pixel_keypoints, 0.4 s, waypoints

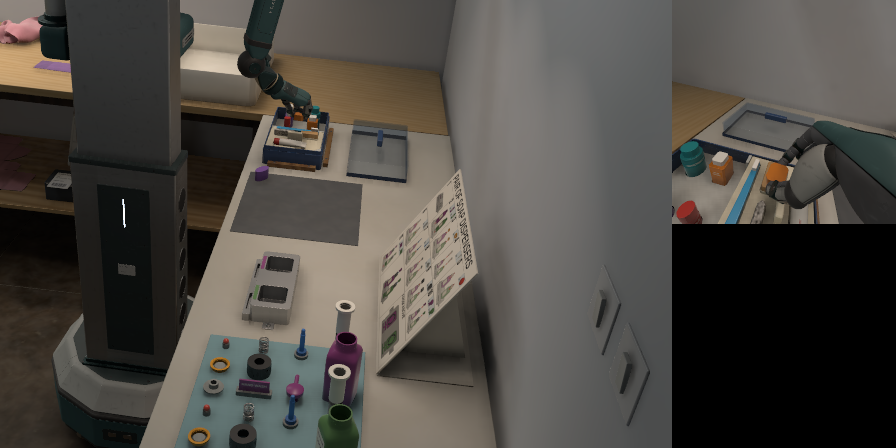R -107 -317 2272, 3 50 87, 97 20 -15, 11, tips 15 29 124, 16 65 125, 6 45 63. Base. Camera 1026, 10 -86 -51

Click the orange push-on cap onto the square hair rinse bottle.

R474287540471322539479323540t502518495i503482494m500500500
